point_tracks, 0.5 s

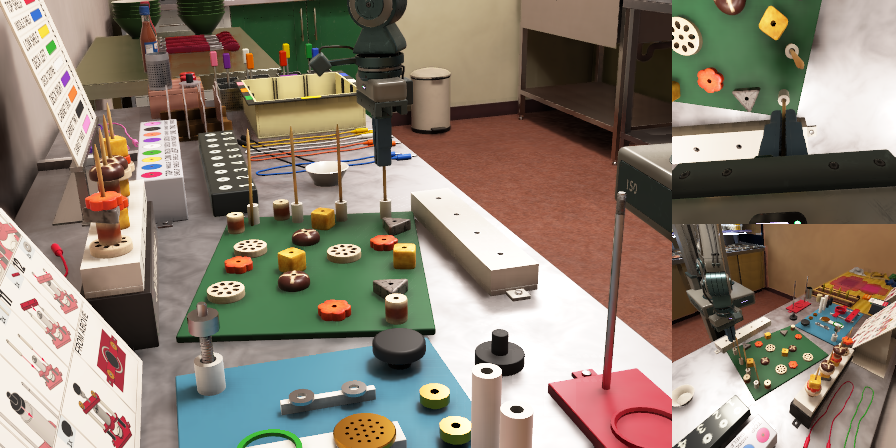R 70 -100 1161, 5 94 34, -21 -33 92, 4. Base. Camera 422, -5 -94 -35
0: (379.0, 75.1, 1.120)
1: (383.9, 157.8, 1.150)
2: (379.7, 153.9, 1.172)
base: (0.000, 0.000, 0.000)

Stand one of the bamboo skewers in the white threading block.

0: (393.8, 48.6, 1.073)
1: (398.1, 135.2, 1.105)
2: (394.1, 132.1, 1.124)
